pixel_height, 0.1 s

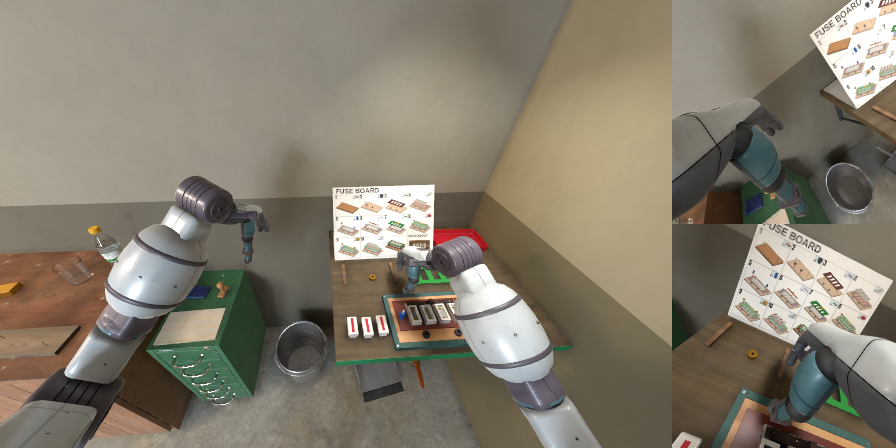R 225 602 491, -17 99 -2, -3 1 100, 40, tips 22 13 151, 24 93 138, 9 55 92. L -251 472 530, 0 100 0, -8 0 -100, 119, tips 21 13 152, 30 -130 154, 6 -130 154. Base. Camera 683, 0 61 80, 100 0 0

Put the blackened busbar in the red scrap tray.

R407280080500501497487t502510483i502491496m500500499 L256240210 B500500500
